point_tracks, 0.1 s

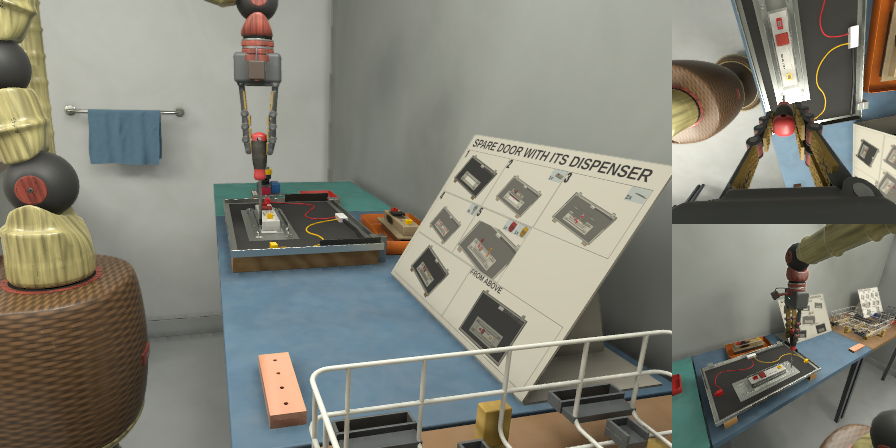R -159 -166 1036, -2 97 25, 100 0 8, 30. Camera 301, 2 -97 -25
0: (257.4, 83.0, 1.006)
1: (246.4, 142.8, 1.034)
2: (270.6, 143.1, 1.038)

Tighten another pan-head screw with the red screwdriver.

0: (261.2, 81.4, 1.007)
1: (257.6, 141.5, 1.032)
2: (266.5, 141.2, 1.042)
